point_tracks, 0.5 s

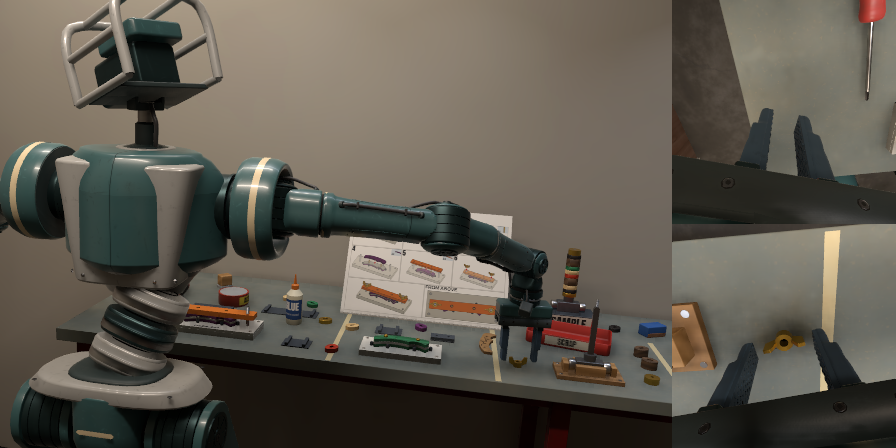R 397 284 1453, -5 98 22, -100 -5 2, 54. L -549 109 1689, -4 98 21, 86 14 -49, 22. Base. Camera 1388, 5 -98 -21
0: (523.6, 301.4, 1.427)
1: (534.8, 354.8, 1.452)
2: (500.4, 352.8, 1.454)
10: (116.4, 219.9, 1.664)
11: (123.6, 267.8, 1.678)
12: (111.8, 264.9, 1.699)
base: (0.000, 0.000, 0.000)

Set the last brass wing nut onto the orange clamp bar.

0: (523.0, 305.6, 1.429)
1: (528.2, 358.5, 1.455)
2: (505.9, 357.2, 1.455)
10: (116.5, 219.8, 1.664)
11: (123.7, 267.7, 1.678)
12: (111.9, 264.8, 1.699)
